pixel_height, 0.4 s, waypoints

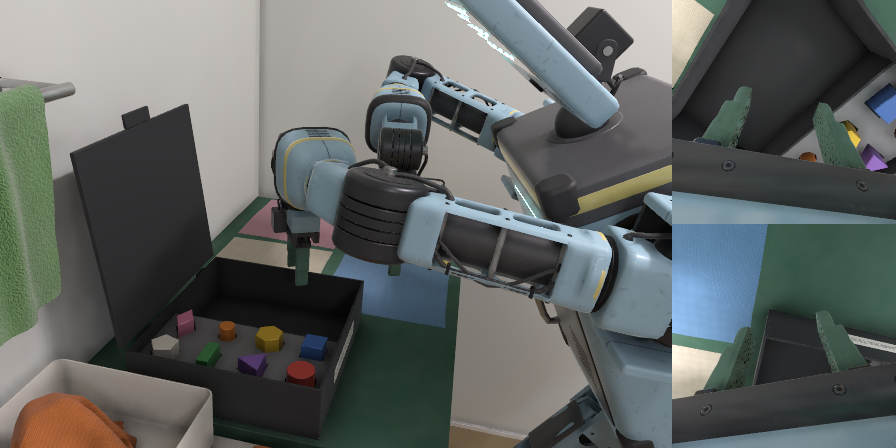R 123 481 954, 0 100 0, 25 0 -97, 60. L -39 487 914, 0 100 -1, 26 -1 -97, 60. Base. Camera 629, 2 40 92, 100 -6 0

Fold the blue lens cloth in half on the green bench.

R387259149500501500500 L296268142500500500500 B500500431
